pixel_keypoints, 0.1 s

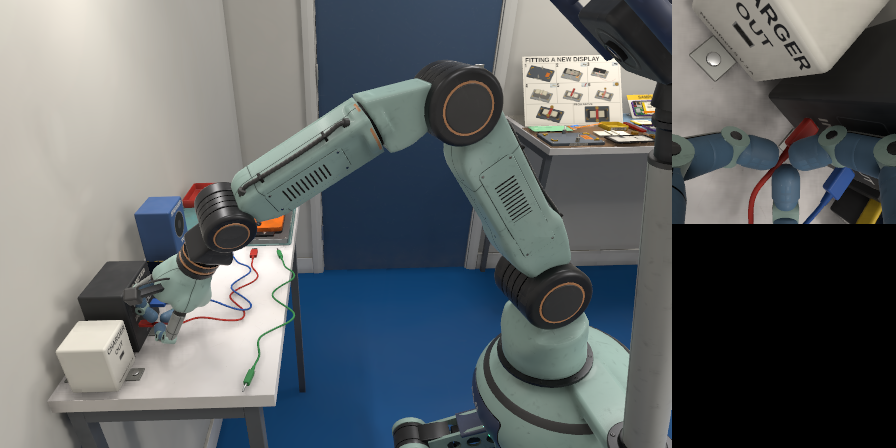R -293 164 715, -56 69 46, -31 -68 66, 8, tips 0 -13 132, 11 6 131, -9 7 132. Base. Camera 516, -2 -88 -47

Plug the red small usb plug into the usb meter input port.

R353578500325662494324633505t500496501i503502501m493502501
